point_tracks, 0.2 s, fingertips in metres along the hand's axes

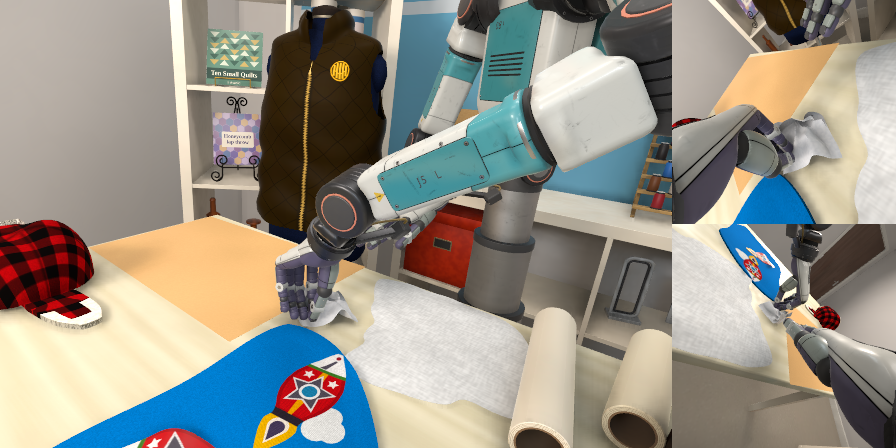R 129 55 770, -22 90 39, -85 1 -52, 26, tips 55 104 75, 27 141 91, 5 150 97, -18 141 93, -39 120 81. L -37 132 616, -8 97 23, 53 24 -81, 0, tips 15 -43 123, 21 -56 121, 4 -51 123, -13 -51 120, -28 -53 107. Camera 1122, 6 -94 -32
0: (421.5, 193.6, 0.724)
1: (411.8, 251.0, 0.782)
2: (393.2, 252.3, 0.758)
3 thumb: (0.055, 0.104, 0.075)
4 index: (0.027, 0.141, 0.091)
5 middle: (0.005, 0.150, 0.097)
6 ring: (-0.018, 0.141, 0.093)
7 little: (-0.039, 0.120, 0.081)
10: (316.4, 234.0, 0.588)
11: (314.1, 312.4, 0.607)
12: (307.8, 307.0, 0.624)
13 thumb: (0.015, -0.043, 0.123)
14 index: (0.021, -0.056, 0.121)
15 middle: (0.004, -0.051, 0.123)
16 ring: (-0.013, -0.051, 0.120)
17 little: (-0.028, -0.053, 0.107)

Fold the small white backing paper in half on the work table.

0: (421.4, 193.6, 0.724)
1: (411.7, 251.1, 0.782)
2: (393.1, 252.3, 0.758)
5 middle: (0.005, 0.149, 0.098)
6 ring: (-0.018, 0.142, 0.092)
10: (317.0, 236.7, 0.590)
11: (314.8, 314.8, 0.609)
12: (308.4, 309.4, 0.626)
13 thumb: (0.015, -0.046, 0.122)
14 index: (0.021, -0.053, 0.120)
15 middle: (0.004, -0.048, 0.123)
16 ring: (-0.013, -0.048, 0.120)
17 little: (-0.028, -0.050, 0.106)
